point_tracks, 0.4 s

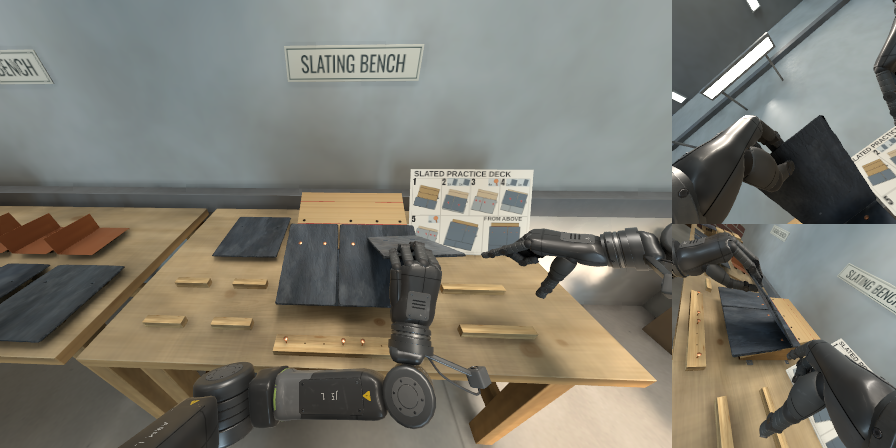R 371 102 469, -23 67 71, -71 -61 36, 72, tips 15 -12 123, 15 106 124, 6 44 75, -10 40 66, -22 38 60. L 153 57 437, 12 -48 87, -11 86 49, 0, tips 16 -37 122, 20 -52 124, 6 -50 124, -12 -48 121, -27 -50 109. Base. Head 3 28. Camera 1331, -1 -83 -56
0: (567.1, 235.4, 0.384)
1: (534.7, 287.3, 0.453)
2: (491.4, 257.1, 0.485)
3: (0.015, -0.012, 0.123)
4: (0.015, 0.106, 0.124)
5: (0.006, 0.044, 0.075)
6: (-0.010, 0.040, 0.066)
7: (-0.022, 0.038, 0.060)
10: (428.7, 300.0, 0.333)
11: (412.0, 256.1, 0.442)
12: (414.9, 247.9, 0.432)
13: (0.016, -0.037, 0.122)
14: (0.020, -0.052, 0.124)
15: (0.006, -0.050, 0.124)
16: (-0.012, -0.048, 0.121)
17: (-0.027, -0.050, 0.109)
base: (0.000, 0.000, 0.000)
head: (0.051, 0.489)

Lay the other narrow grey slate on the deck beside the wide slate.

0: (567.5, 235.6, 0.384)
1: (534.9, 287.5, 0.452)
2: (491.6, 257.3, 0.485)
5: (0.006, 0.043, 0.074)
7: (-0.021, 0.039, 0.060)
10: (426.4, 334.4, 0.349)
11: (408.9, 284.3, 0.459)
12: (411.0, 276.9, 0.450)
13: (0.014, -0.064, 0.110)
14: (0.019, -0.033, 0.114)
15: (0.005, -0.041, 0.118)
16: (-0.012, -0.046, 0.119)
17: (-0.025, -0.047, 0.107)
